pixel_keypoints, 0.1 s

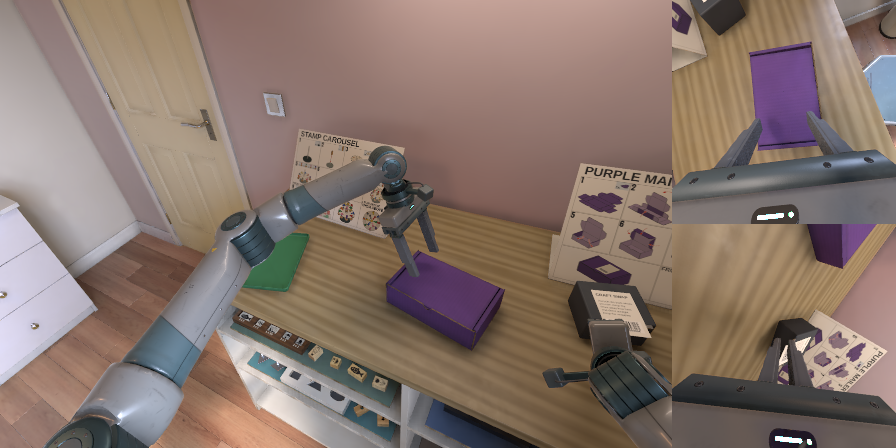R 503 227 685, 49 7 87, -8 -99 12, 13. L 212 85 873, 40 82 41, -63 57 -52, 84. Base. Camera 755, -10 -78 -62

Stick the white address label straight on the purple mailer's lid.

R814702456791692471790655469 L565490518569570518591533516 B500500500
